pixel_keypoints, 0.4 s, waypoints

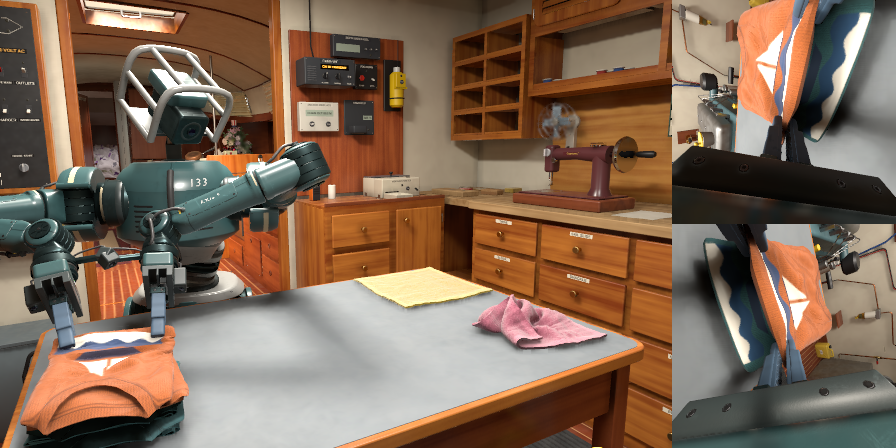R -408 182 706, 44 74 -51, 21 -64 -74, 8. L -289 175 753, 20 79 -58, -24 62 75, 7. Base. Camera 1165, -2 -99 -16

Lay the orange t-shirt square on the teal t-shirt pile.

R224589520237685515233675521 L324572518323668513322658519 B500500500
